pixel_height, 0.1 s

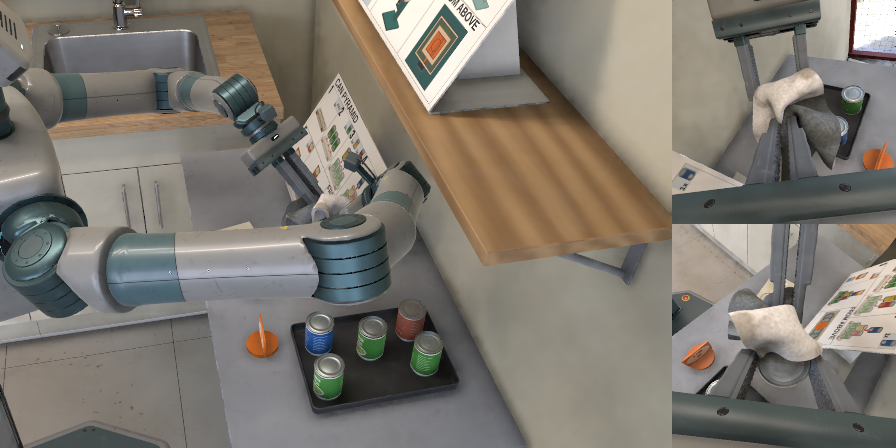R 55 969 1128, -40 76 51, 68 -13 72, 57. L 22 938 1149, 66 63 -42, -65 18 -74, 10. Base. Camera 1225, 4 65 76, 100 -6 0

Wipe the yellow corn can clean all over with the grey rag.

R334221257500500501490 L319203286500500500496 B500500500
